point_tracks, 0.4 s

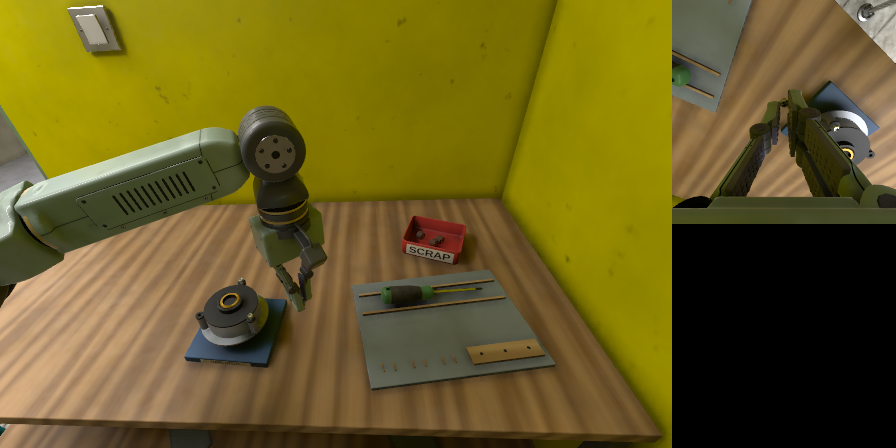R -57 107 505, 7 81 59, -84 36 -41, 7. Base. Camera 511, -6 -81 -58
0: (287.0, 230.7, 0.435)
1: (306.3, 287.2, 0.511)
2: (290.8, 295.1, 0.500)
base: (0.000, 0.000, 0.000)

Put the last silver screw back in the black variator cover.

0: (202.3, 231.1, 0.447)
1: (230.7, 287.0, 0.523)
2: (218.8, 293.6, 0.513)
